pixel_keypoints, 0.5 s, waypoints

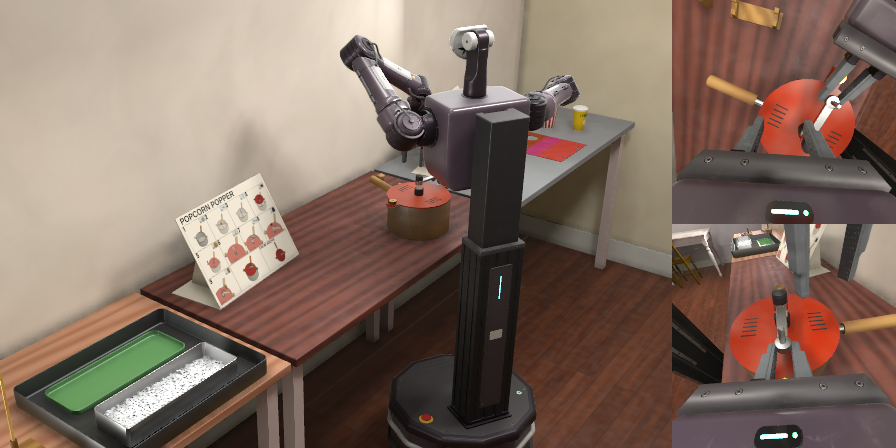R 359 -161 3126, -67 69 -29, -64 -33 70, 21. L 271 -222 3103, -1 86 51, 87 26 -41, 56. Base. Camera 2146, 0 -90 -43

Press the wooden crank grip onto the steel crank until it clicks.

R620398500601432502597429498 L559376554566413567546409557 B500500500
